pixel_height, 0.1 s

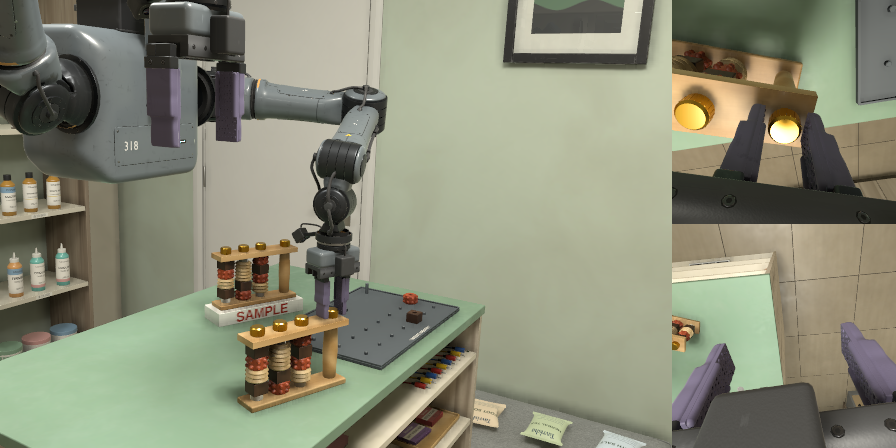R -139 48 674, 0 100 0, -43 0 -90, 94. L 7 413 1188, 0 100 0, 79 0 62, 33. Base. Camera 563, 1 20 98, 100 -4 0

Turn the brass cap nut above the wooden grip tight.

R198132515 L330308151500499500467 B500500500
